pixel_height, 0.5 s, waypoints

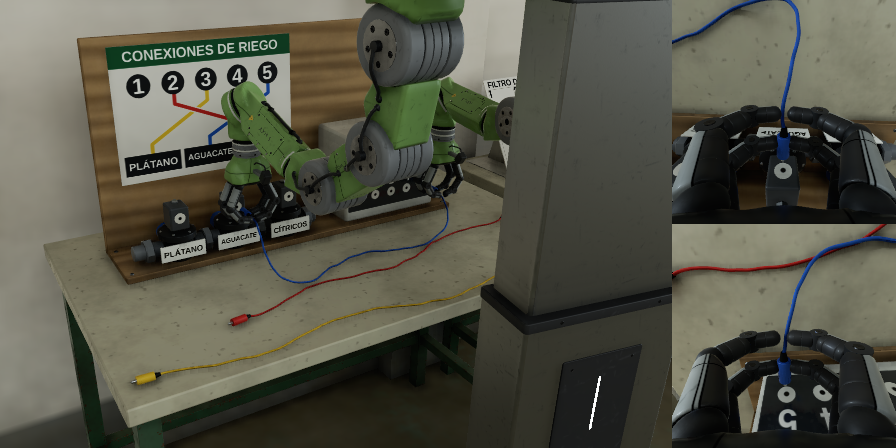R 262 637 1628, 0 100 0, -87 0 -49, 6, tips 18 -11 131, 18 11 131, -18 12 131, -18 -13 131. L -178 595 1364, 0 100 0, -85 0 -53, 5, tips 18 11 130, 18 -11 130, -18 -13 131, -18 12 131. Base. Camera 704, 0 40 92, 100 -1 0

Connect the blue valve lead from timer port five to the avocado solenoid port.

R434193068500499500499i500500500m500483490r500517490 L247217110500501500501t500500500i500500500m500518489r500483490
